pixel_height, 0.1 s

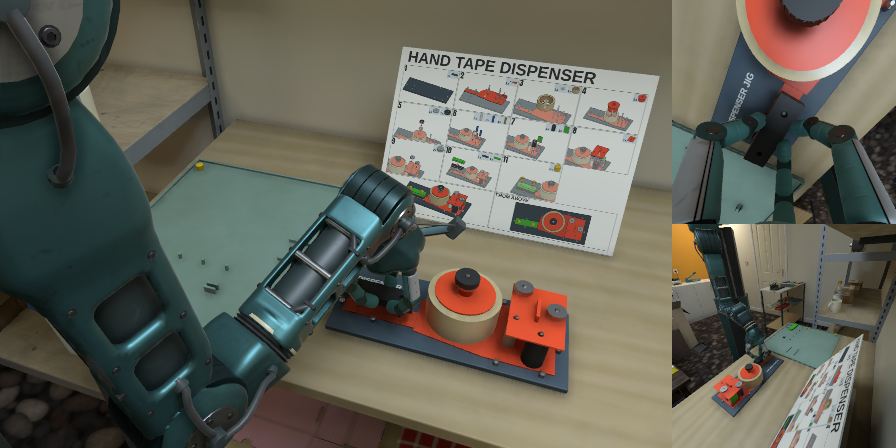R 64 556 514, 1 100 5, -34 5 -94, 27, tips 0 -33 153, 14 8 149, -14 8 149. Base. Camera 614, -1 63 78, 100 1 0

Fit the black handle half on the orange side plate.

R383300052500500500485t500523491i492489494m507489495 B500500500
